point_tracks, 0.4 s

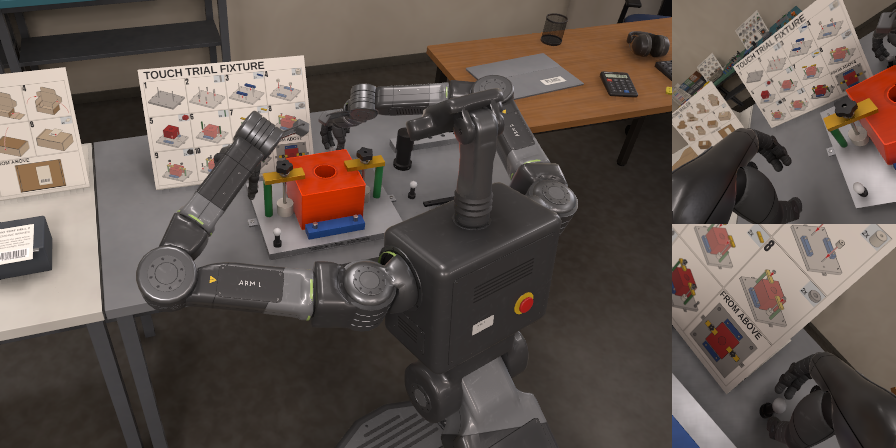R -6 -206 1785, -3 75 67, -52 -58 62, 29, tips 16 24 124, 24 68 126, 6 69 125, -10 40 66, -21 39 60. L -191 -80 1385, -4 74 67, 54 58 -61, 40, tips 14 -19 124, 24 -74 125, 7 -75 125, -10 -40 66, -21 -39 60. Base. Camera 1084, 4 -74 -67
0: (334.4, 108.9, 1.705)
1: (337.7, 151.6, 1.769)
2: (328.2, 142.4, 1.800)
3: (0.016, 0.024, 0.124)
4: (0.024, 0.068, 0.126)
5: (0.006, 0.069, 0.125)
6: (-0.010, 0.040, 0.066)
7: (-0.021, 0.039, 0.060)
10: (241.1, 138.0, 1.305)
11: (251.0, 192.9, 1.367)
12: (237.9, 177.4, 1.404)
13: (0.014, -0.019, 0.124)
14: (0.024, -0.074, 0.125)
15: (0.007, -0.075, 0.125)
16: (-0.010, -0.040, 0.066)
17: (-0.021, -0.039, 0.060)
base: (0.000, 0.000, 0.000)

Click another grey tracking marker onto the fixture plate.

0: (334.0, 115.7, 1.718)
1: (335.9, 156.4, 1.787)
2: (329.3, 149.9, 1.809)
3: (0.015, 0.031, 0.124)
4: (0.024, 0.058, 0.126)
5: (0.006, 0.060, 0.125)
6: (-0.010, 0.041, 0.066)
7: (-0.021, 0.039, 0.059)
10: (241.1, 138.1, 1.304)
11: (251.0, 193.0, 1.367)
12: (237.9, 177.5, 1.403)
14: (0.024, -0.073, 0.125)
17: (-0.021, -0.039, 0.059)
